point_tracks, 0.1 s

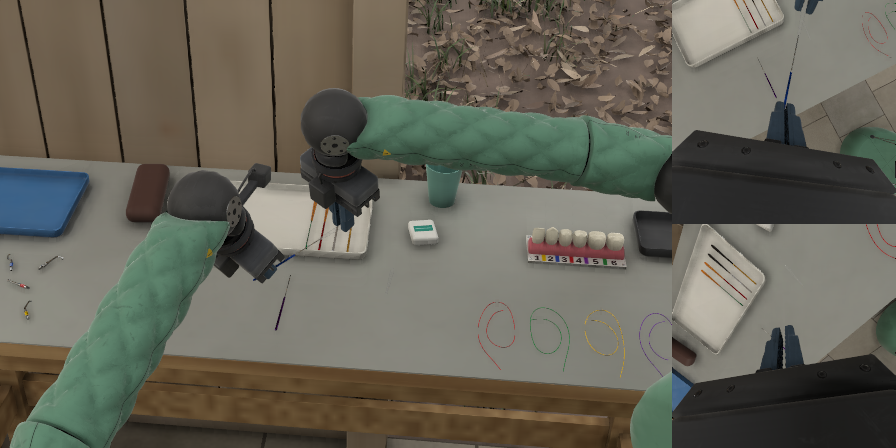R 11 -7 1526, 6 61 79, 72 52 -46, 6. L -99 60 1436, 29 39 88, 71 53 -47, 2. Camera 1069, 0 -80 -59
0: (337.2, 165.1, 1.431)
1: (336.0, 213.9, 1.532)
2: (348.7, 223.0, 1.520)
10: (231.0, 233.4, 1.331)
11: (269.3, 270.6, 1.430)
12: (258.3, 261.8, 1.441)

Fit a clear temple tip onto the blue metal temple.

0: (331.2, 168.6, 1.424)
1: (331.8, 218.4, 1.523)
2: (341.6, 225.5, 1.514)
10: (231.5, 233.1, 1.331)
11: (269.0, 270.0, 1.431)
12: (259.1, 262.0, 1.441)
